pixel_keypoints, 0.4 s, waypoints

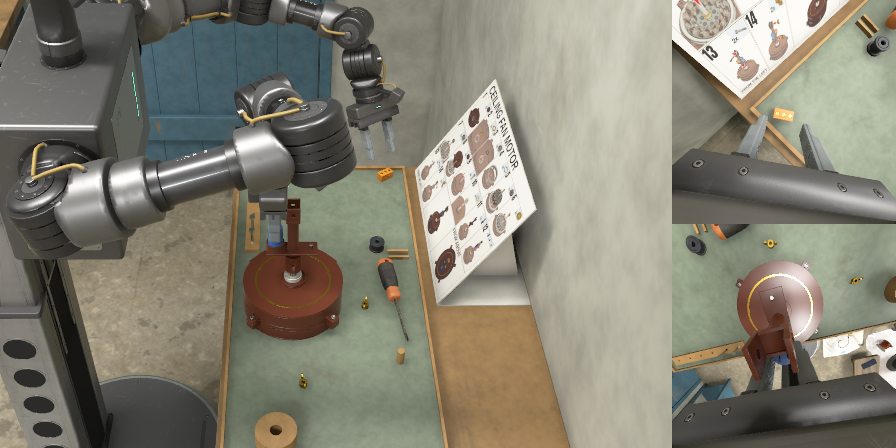R -112 9 1559, -3 73 68, 3 68 -73, 26. L 103 -169 1958, 22 91 36, -81 37 -45, 46. Base. Camera 1294, 4 -73 -69

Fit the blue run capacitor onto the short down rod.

R437431500439489503438522497 L533315500
